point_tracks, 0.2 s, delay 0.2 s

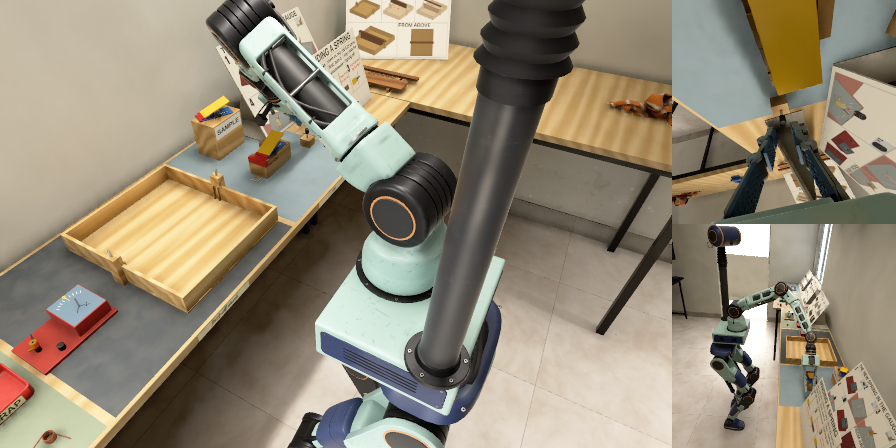R -94 -296 1286, 31 20 93, -88 -32 36, 26. Base. Camera 732, 0 -74 -67
0: (285.5, 101.4, 1.174)
1: (309.3, 122.1, 1.277)
2: (295.9, 118.3, 1.294)
base: (0.000, 0.000, 0.000)

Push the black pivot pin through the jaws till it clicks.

0: (285.6, 101.9, 1.176)
1: (309.6, 122.4, 1.279)
2: (296.1, 118.7, 1.295)
